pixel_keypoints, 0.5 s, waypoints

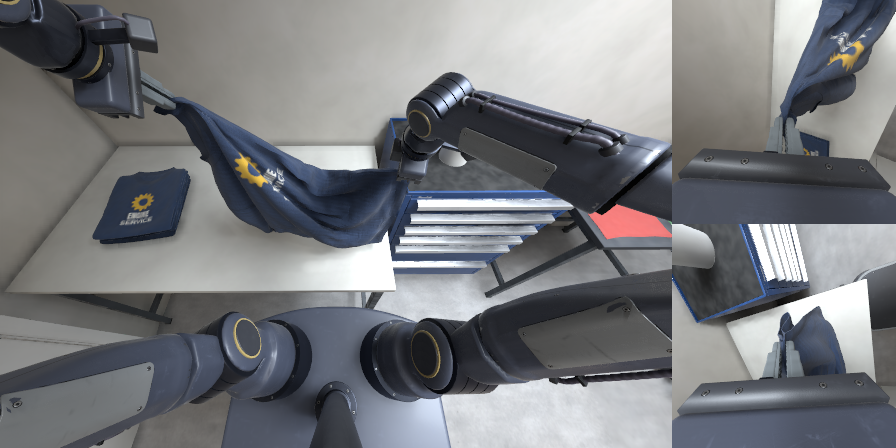R 163 -124 539, 7 19 98, -22 96 -17, 6. L -291 -212 381, 0 -13 99, 0 99 13, 4. Base. Head 0 57. Camera 1587, 0 -54 -84

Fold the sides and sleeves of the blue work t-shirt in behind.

R633349306602389353601403357 L229251459316331472316313476 B500500500
